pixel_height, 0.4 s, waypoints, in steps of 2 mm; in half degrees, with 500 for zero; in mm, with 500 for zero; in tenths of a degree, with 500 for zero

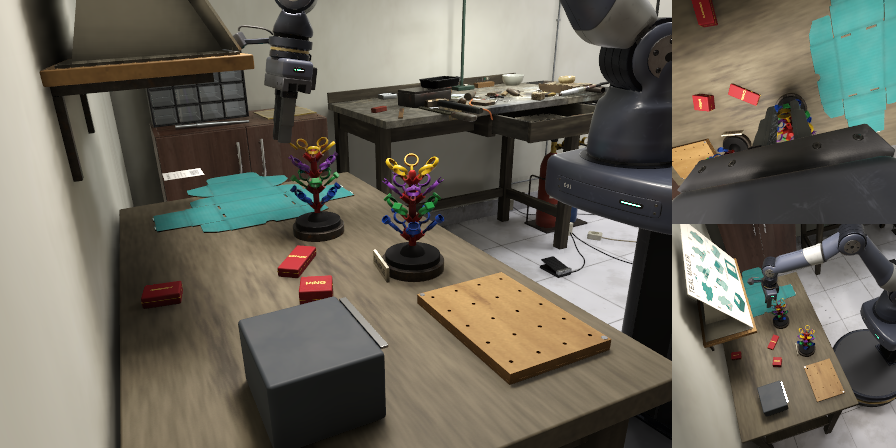R -100 165 852, -18 98 -7, -38 0 93, 21. Base. Camera 1151, -2 36 93, 100 6 0

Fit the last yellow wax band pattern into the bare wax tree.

R282134492500500500499 B500500500
